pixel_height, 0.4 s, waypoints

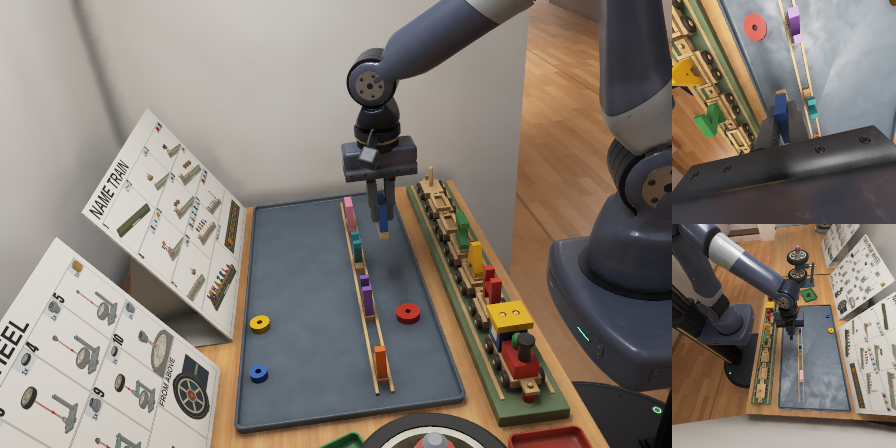R 27 460 776, -1 100 0, -100 -1 -9, 13. Base. Camera 601, -5 52 85, 99 10 0

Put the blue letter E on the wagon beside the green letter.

R433189136500500499493 B500500500
